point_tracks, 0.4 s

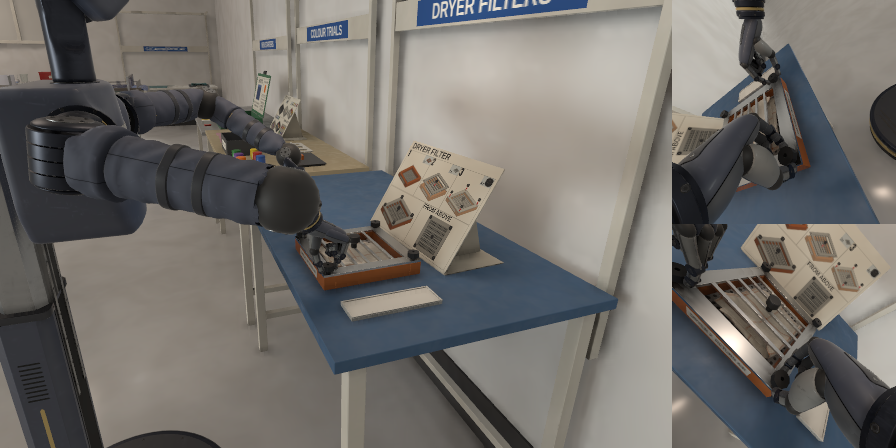R -18 100 1056, 0 93 36, 83 -20 53, 13, tips 15 28 124, 15 66 125, 7 45 63, -10 43 56, -22 41 51. L -98 21 1260, 0 93 36, -50 -32 81, 13, tips 16 -28 124, 15 -66 125, 7 -45 63, -10 -43 56, -22 -42 51. Base. Camera 1388, 0 -93 -36
0: (327.2, 217.7, 1.013)
1: (321.5, 266.7, 1.048)
2: (332.9, 263.3, 1.065)
3: (0.015, 0.028, 0.124)
4: (0.015, 0.066, 0.125)
5: (0.007, 0.045, 0.063)
6: (-0.010, 0.043, 0.056)
7: (-0.022, 0.041, 0.051)
10: (299.3, 189.8, 1.216)
11: (297.9, 228.6, 1.273)
12: (302.9, 232.4, 1.246)
13: (0.016, -0.028, 0.124)
14: (0.015, -0.066, 0.125)
15: (0.007, -0.045, 0.063)
16: (-0.010, -0.043, 0.056)
17: (-0.022, -0.042, 0.051)
base: (0.000, 0.000, 0.000)

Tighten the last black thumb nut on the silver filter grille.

0: (326.3, 217.4, 1.015)
1: (322.7, 264.5, 1.059)
2: (330.9, 265.0, 1.056)
3: (0.019, 0.047, 0.118)
4: (0.018, 0.045, 0.118)
6: (-0.011, 0.042, 0.056)
7: (-0.021, 0.041, 0.051)
10: (298.8, 189.9, 1.217)
11: (301.2, 229.3, 1.269)
12: (299.0, 231.9, 1.251)
13: (0.017, -0.047, 0.118)
14: (0.018, -0.047, 0.119)
16: (-0.011, -0.043, 0.056)
